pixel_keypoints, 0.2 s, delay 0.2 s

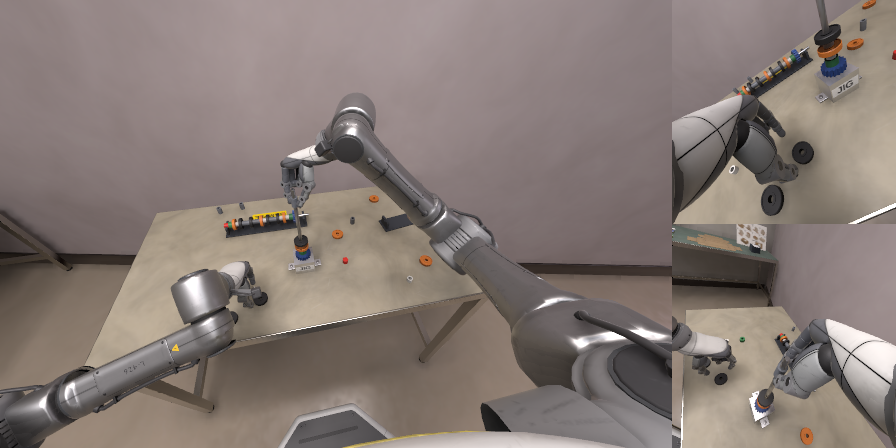R -98 -57 575, -16 84 51, -84 -39 38, 3, tips 16 38 134, 18 65 135, 7 49 68, -11 47 60. L -229 185 647, 8 68 73, 19 70 -68, 32, tips 13 -17 134, 16 -84 135, 7 -47 80, -11 -44 71. Base. Camera 1402, 0 -70 -72

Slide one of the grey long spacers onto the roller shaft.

R471433630466499600460496594t501515495i502484494m500499500r500499500 L398563500415615496416585504t500500500i500501500m500500500r500500499 B500500500
